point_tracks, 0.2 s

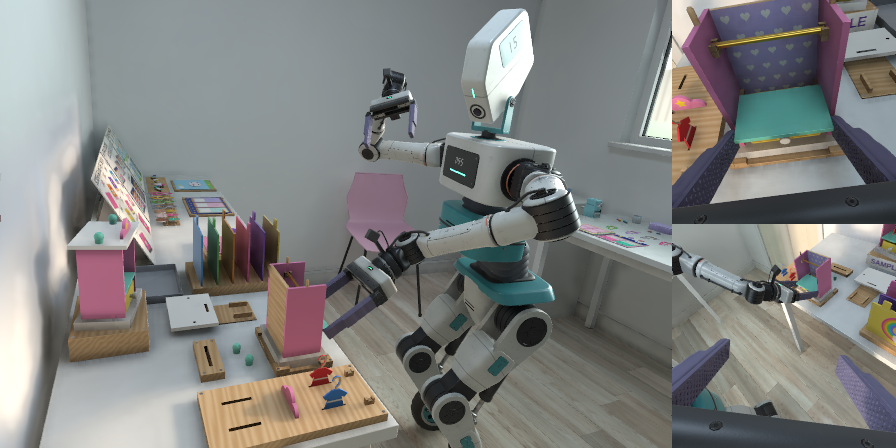R 156 -255 1339, -13 83 -55, -89 15 44, 128. L -35 202 975, -80 57 -18, -41 -30 86, 111. Base. Camera 1305, 9 -95 -29
0: (390.3, 109.3, 1.405)
1: (411.6, 131.1, 1.307)
2: (364.8, 142.6, 1.371)
10: (362.5, 283.5, 0.997)
11: (307.9, 302.6, 1.032)
12: (330.6, 331.8, 0.919)
base: (0.000, 0.000, 0.000)

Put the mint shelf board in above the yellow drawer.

10: (362.4, 283.6, 0.997)
11: (306.4, 301.0, 1.039)
12: (332.2, 334.1, 0.912)
